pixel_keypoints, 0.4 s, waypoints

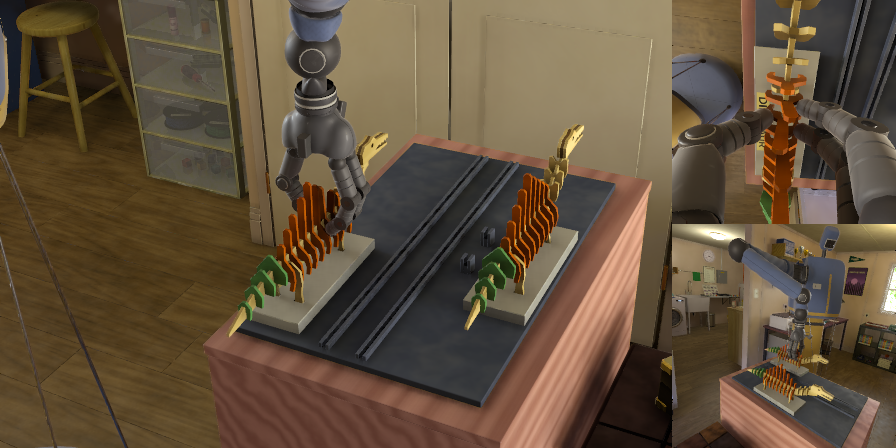R -19 -14 1570, 5 84 54, 89 21 -41, 24, tips 0 -24 177, 15 23 178, -15 23 178. Base. Camera 927, -5 -85 -53

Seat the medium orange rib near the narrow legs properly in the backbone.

R480383500477485498493491501t500502500i500497499m500499500 B500500500
